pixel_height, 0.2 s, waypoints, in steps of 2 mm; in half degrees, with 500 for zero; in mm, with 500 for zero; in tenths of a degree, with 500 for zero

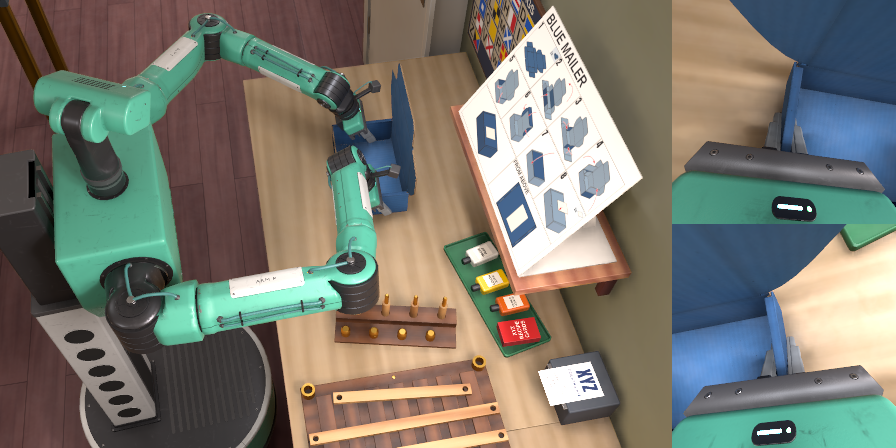R 107 1491 1077, 47 88 6, 10 1 -99, 10. L 75 1490 1315, 47 88 6, 11 1 -99, 9. Base. Camera 2373, -1 82 57, 100 1 0

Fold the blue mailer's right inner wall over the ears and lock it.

R380218440500508498499 L371146439500509499491 B500500500
